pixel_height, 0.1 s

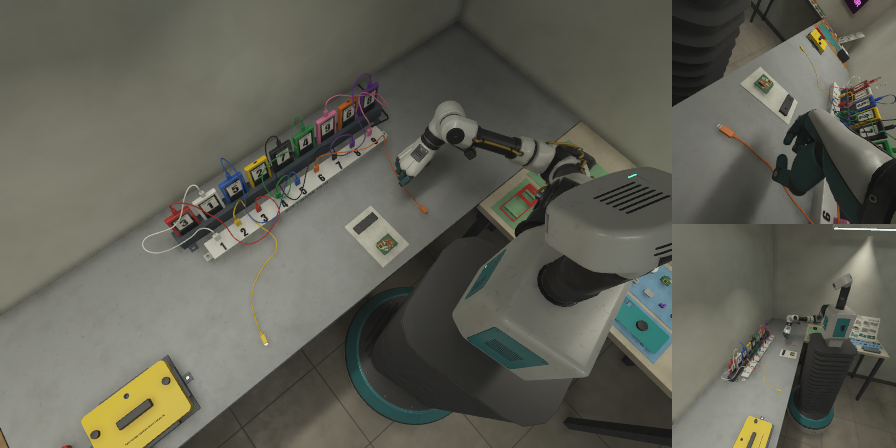R 227 1064 579, -4 100 6, -73 1 -68, 7, tips 17 31 107, 18 63 108, 7 44 74, -10 41 66, -22 40 59. Base. Camera 1143, 1 93 38, 100 -1 0

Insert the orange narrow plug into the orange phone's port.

R414189053485505488501t500500500i500500500m500500500r500500500l500500500 B500500500
